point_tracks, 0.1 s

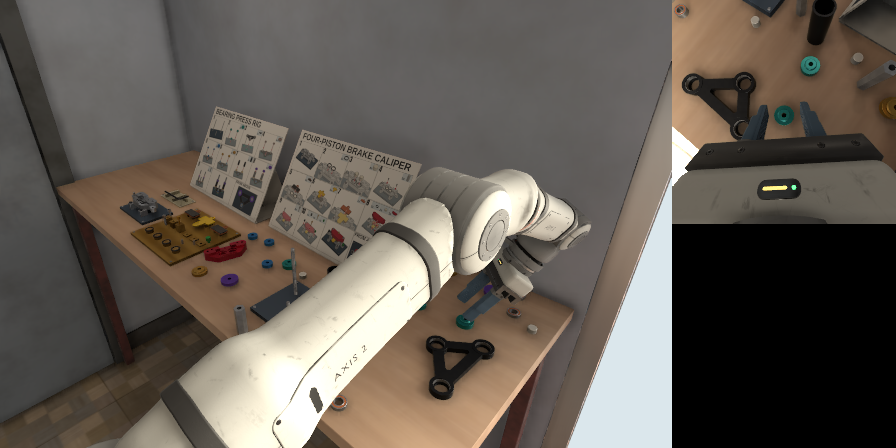R 254 156 817, -59 70 41, 7 -46 88, 45. Base. Camera 571, -1 -88 -47
0: (514.4, 262.9, 0.767)
1: (470.6, 315.1, 0.788)
2: (463.4, 293.5, 0.845)
base: (0.000, 0.000, 0.000)

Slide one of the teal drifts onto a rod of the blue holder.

0: (513.1, 270.2, 0.774)
1: (469.7, 321.8, 0.794)
2: (462.7, 299.9, 0.852)
